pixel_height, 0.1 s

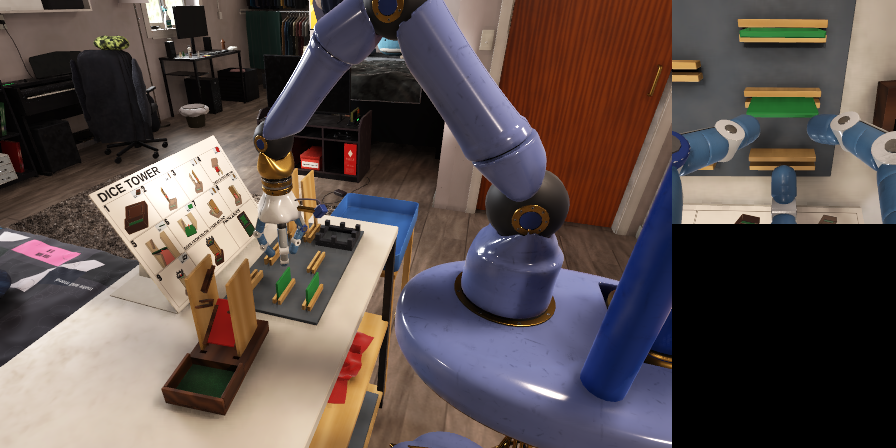R -117 474 720, 0 100 0, -74 0 -68, 36, tips 0 -26 146, 23 13 147, -23 13 147. Base. Camera 594, 0 49 87, 100 0 0

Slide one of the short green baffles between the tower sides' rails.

R282255113500500500501t500500500i500500500m500500500
